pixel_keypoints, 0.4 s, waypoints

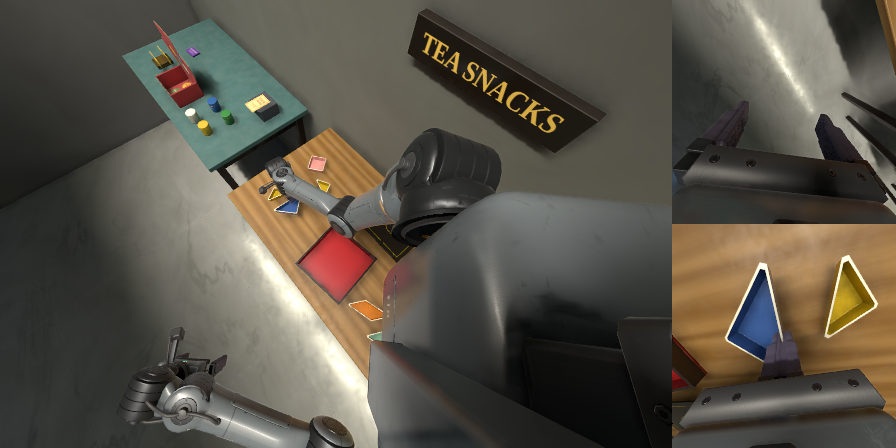R -199 -110 1002, 6 44 90, -60 -70 38, 2. L -365 377 618, -6 30 95, 100 8 4, 94. Base. Head -83 69. Camera 1762, 0 -36 -93

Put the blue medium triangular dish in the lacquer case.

R447441452456465461455464455 B500500500
